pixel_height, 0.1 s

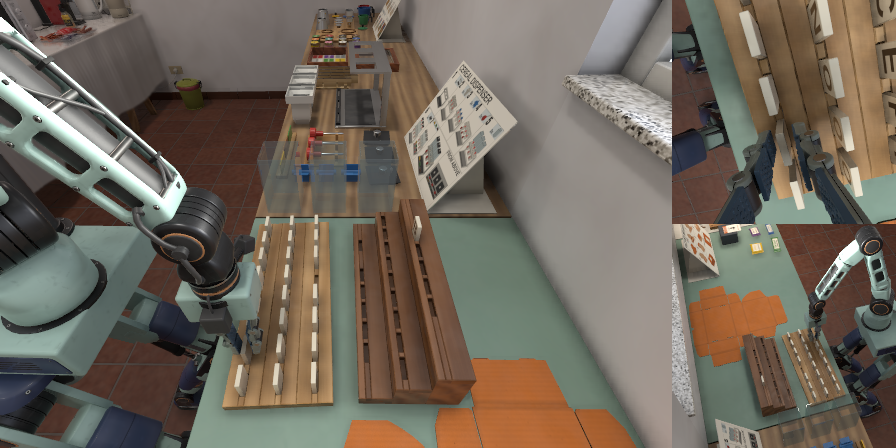R -166 525 257, 0 100 0, 100 0 4, 22. Base. Camera 580, -1 69 73, 100 2 0

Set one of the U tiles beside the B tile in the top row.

R245342056500500500478 B500500500
